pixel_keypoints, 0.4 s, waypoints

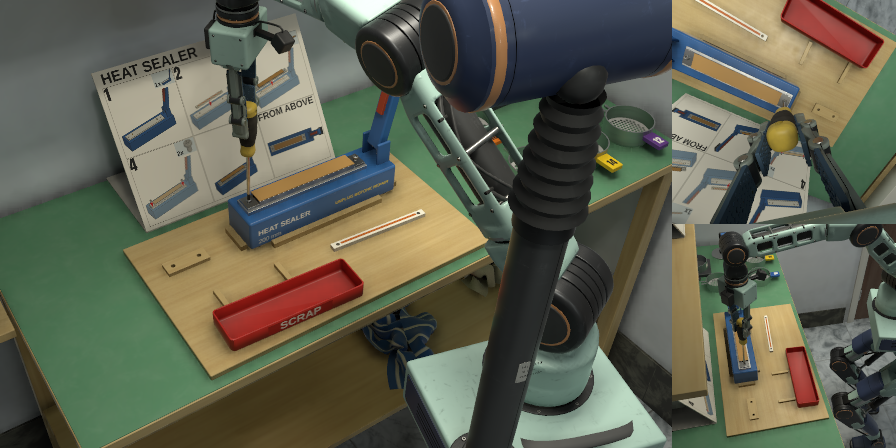R -149 -172 1374, -2 75 66, -28 64 -72, 31. Camera 1806, 2 -75 -66

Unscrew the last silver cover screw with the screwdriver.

R402247503405339494410348511
